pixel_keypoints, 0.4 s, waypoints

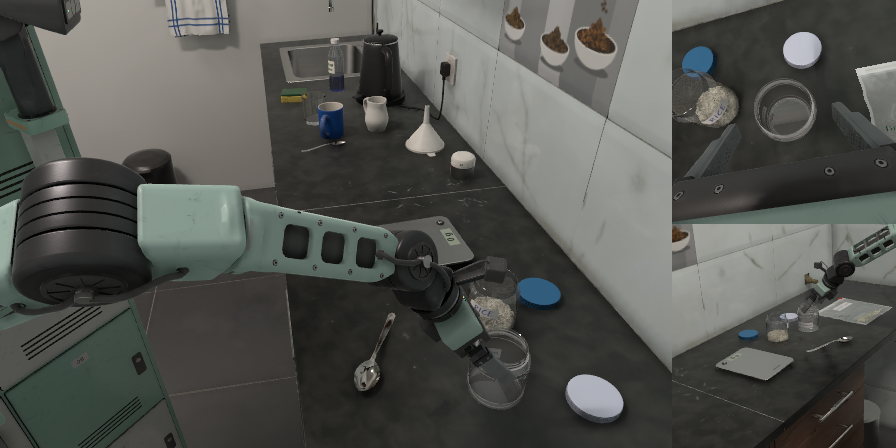R 217 171 719, 64 57 51, 17 55 -82, 110. Camera 659, -4 -83 -56

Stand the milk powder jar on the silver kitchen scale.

R622655549644663542682764549
